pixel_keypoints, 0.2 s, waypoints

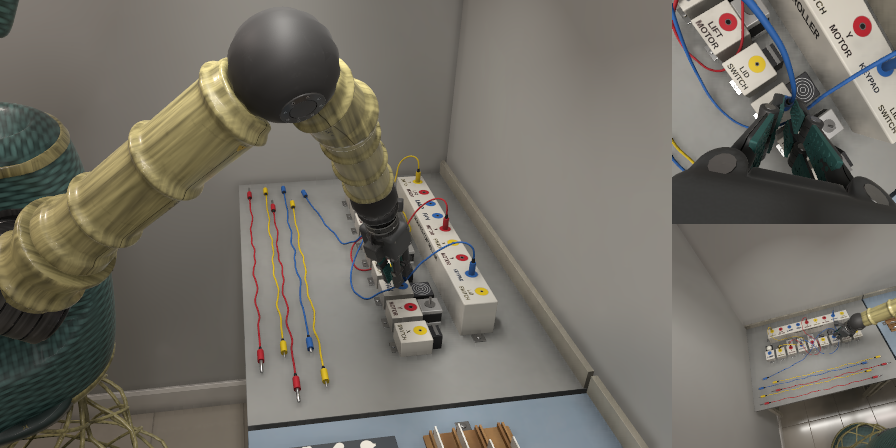R 123 96 1269, 25 64 72, 75 35 -57, 12. Base. Camera 810, 1 -86 -51

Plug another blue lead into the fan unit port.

R547520504555573501563578506 B500500500
